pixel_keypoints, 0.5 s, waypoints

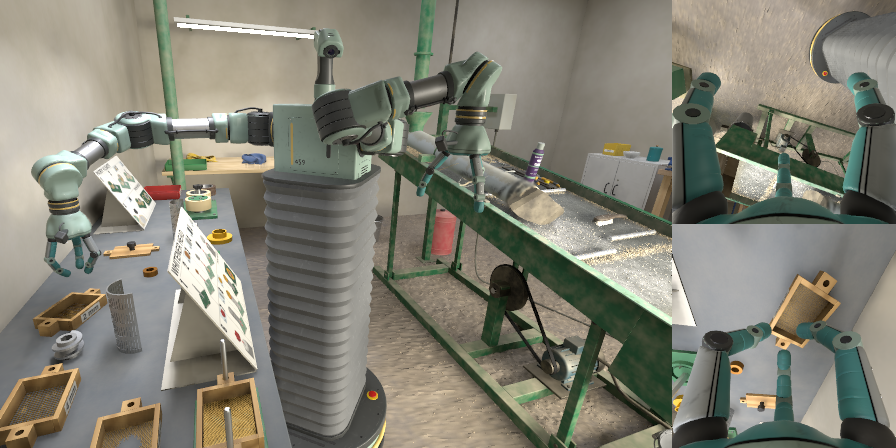R -654 111 918, -4 94 33, -100 -5 5, 34, tips 0 -25 147, 21 13 146, -21 13 146. L 268 -63 788, -3 94 33, -93 -14 33, 142, tips 0 82 147, 71 -41 147, -71 -41 147. Base. Camera 572, 3 -94 -33

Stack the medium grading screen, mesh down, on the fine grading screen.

R239540532259603530237602529t500500500i501501500m500500500 L629372500 B500500500
